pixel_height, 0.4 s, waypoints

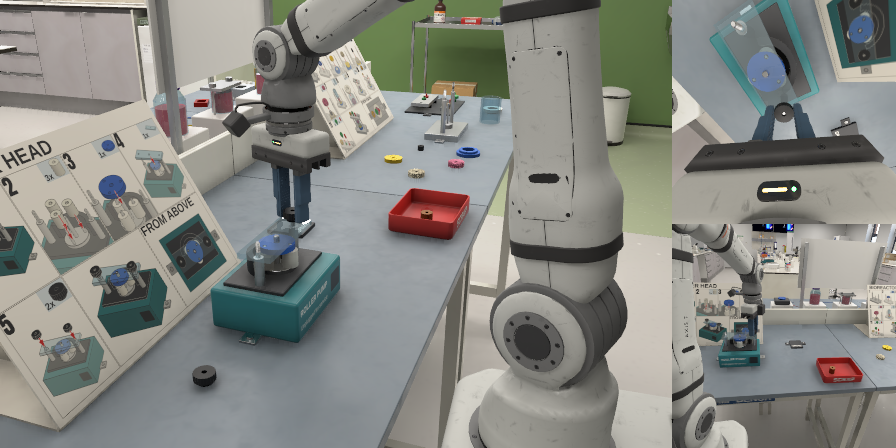R -66 354 876, 0 100 0, -74 0 67, 27. Camera 484, 0 39 92, 100 1 0

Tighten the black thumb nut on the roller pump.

R292209131501613500473
